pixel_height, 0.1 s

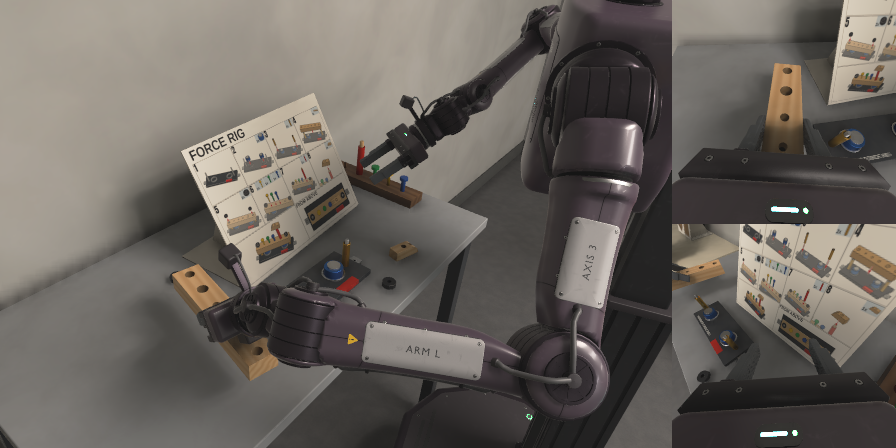R 105 526 1015, -79 58 -19, -23 0 97, 70. L -159 581 604, -51 60 62, 77 0 63, 50. Base. Camera 684, 3 55 83, 100 -5 0

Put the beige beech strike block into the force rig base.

R370169158 L229295122501519500490 B500500500
